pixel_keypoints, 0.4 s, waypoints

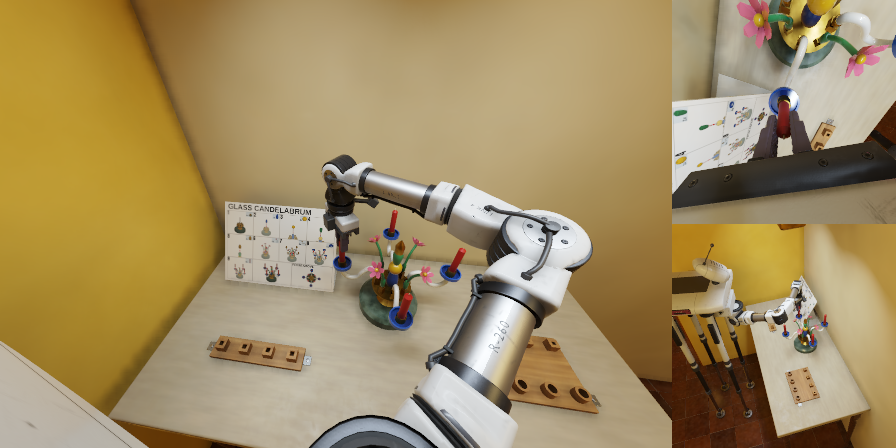R 18 59 643, 4 79 61, 42 54 -73, 17. Base. Camera 1485, 0 -79 -62

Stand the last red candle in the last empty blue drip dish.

R504479502501522512510539491
